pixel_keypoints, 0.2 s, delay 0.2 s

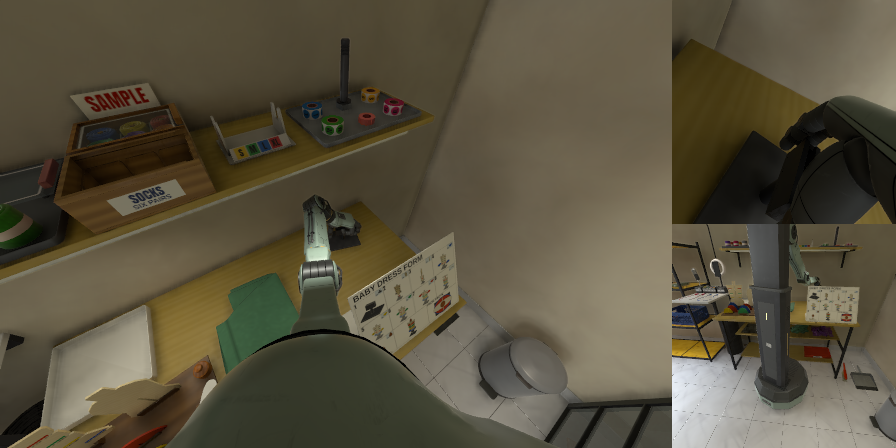R 31 42 1056, 0 64 77, 97 -20 16, 98, tips 20 -3 149, 30 115 150, 8 115 150, -13 49 79. Base. Head -10 49. Camera 1679, 0 -65 -76

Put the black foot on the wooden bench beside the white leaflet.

R506486500496514501516508499t500509500i500493500m500491500r499500500 B500500500
